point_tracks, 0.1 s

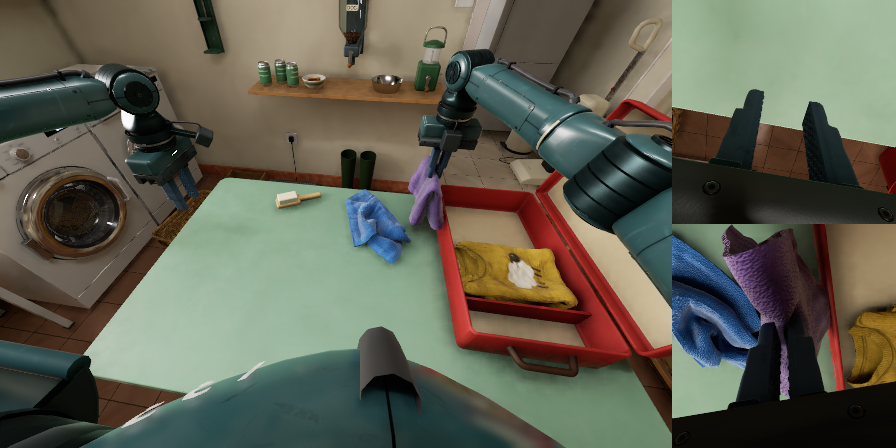R 231 -122 589, -1 70 72, 99 11 -10, 8. L -311 -54 525, -1 70 71, -16 70 -69, 31. Base. Head 9 46. Camera 506, 0 -70 -72
0: (451.0, 120.1, 0.503)
1: (427.8, 170.4, 0.591)
2: (439.9, 171.4, 0.588)
10: (157.1, 143.6, 0.440)
11: (178.6, 204.8, 0.508)
12: (192.4, 189.5, 0.543)
base: (0.000, 0.000, 0.000)
head: (0.149, 0.800)

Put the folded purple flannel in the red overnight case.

0: (462.6, 122.6, 0.503)
1: (438.3, 172.6, 0.590)
2: (448.9, 173.6, 0.588)
10: (157.2, 143.6, 0.440)
11: (178.6, 204.8, 0.508)
12: (192.4, 189.5, 0.543)
